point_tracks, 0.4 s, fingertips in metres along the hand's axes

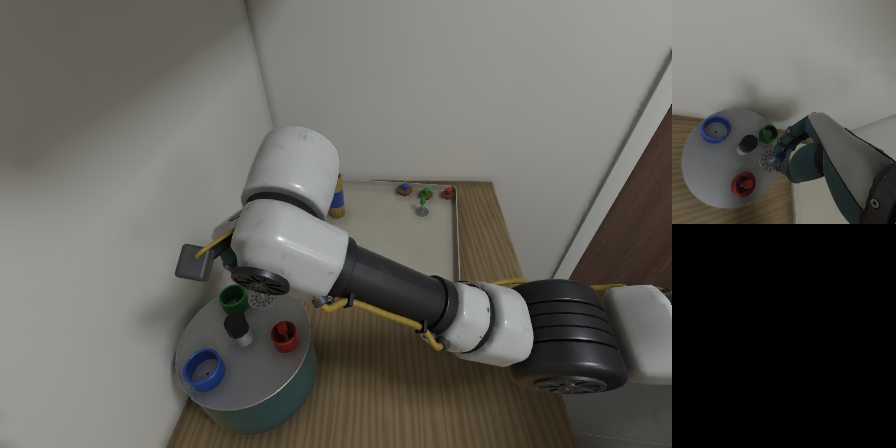R -111 77 465, 9 74 66, -79 -35 50, 4, tips 14 36 124, 24 54 125, 6 56 126, -10 43 56, -22 41 51. Base. Camera 1325, -9 -74 -67
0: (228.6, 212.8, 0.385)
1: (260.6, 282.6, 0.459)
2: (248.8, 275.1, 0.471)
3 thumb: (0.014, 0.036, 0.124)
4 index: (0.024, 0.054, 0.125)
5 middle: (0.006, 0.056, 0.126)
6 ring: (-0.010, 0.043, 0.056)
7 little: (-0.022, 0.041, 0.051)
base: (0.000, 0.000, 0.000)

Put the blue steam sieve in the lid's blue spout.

0: (150.7, 255.7, 0.345)
1: (199.7, 322.2, 0.421)
2: (187.8, 317.1, 0.428)
3 thumb: (0.015, 0.048, 0.120)
4 index: (0.023, 0.050, 0.123)
5 middle: (0.006, 0.048, 0.122)
6 ring: (-0.011, 0.043, 0.056)
7 little: (-0.021, 0.041, 0.052)
